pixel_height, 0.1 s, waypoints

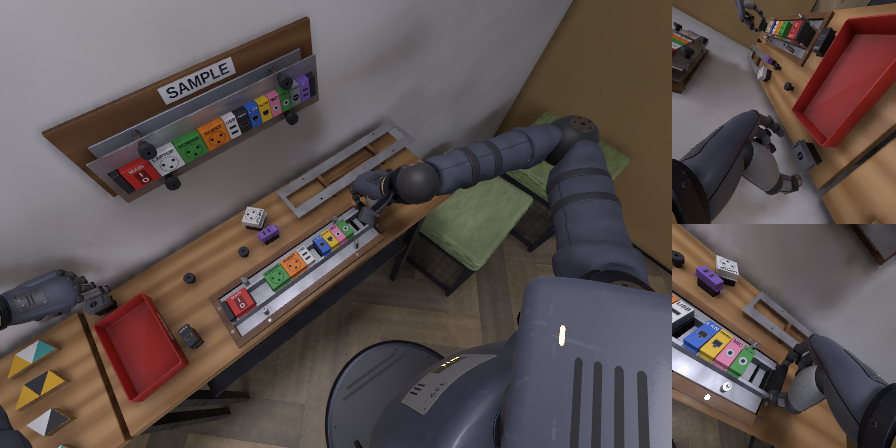R 60 641 395, 1 100 0, -63 1 78, 25, tips 15 19 124, 14 73 125, 7 45 62, -10 43 55, -22 42 51. L -531 636 175, -18 94 29, -86 0 -51, 45, tips 14 -6 124, 15 -88 125, 7 -44 74, -10 -40 66, -22 -39 59. Base. Camera 711, -1 88 48, 100 2 0

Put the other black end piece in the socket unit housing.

R363215033500501501485t501520496i503480495m500500500r500500500l501499501 L085299075500500500501t500501500i500499500m500500500r500500500l500500500 B500500500
